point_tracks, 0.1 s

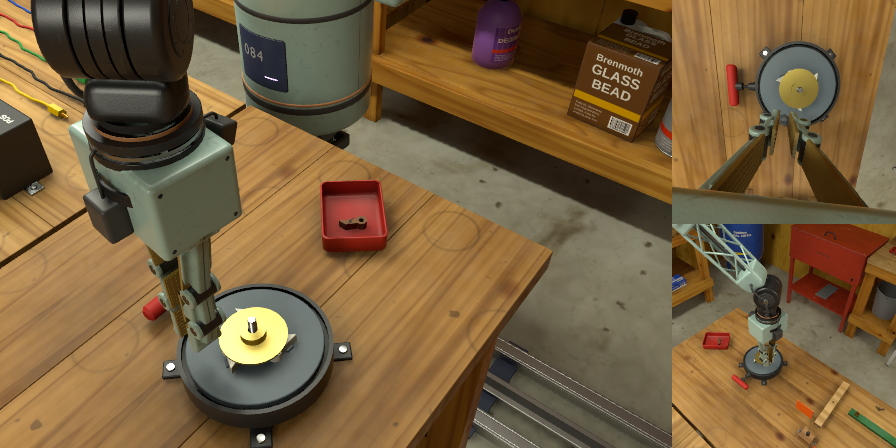R -147 102 678, 0 72 70, 71 49 -51, 16. Camera 660, -1 -71 -70
0: (174.0, 239.9, 0.594)
1: (184.0, 310.6, 0.687)
2: (204.6, 329.9, 0.669)

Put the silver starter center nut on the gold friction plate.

0: (203.6, 225.1, 0.596)
1: (212.6, 302.6, 0.684)
2: (228.2, 309.8, 0.677)
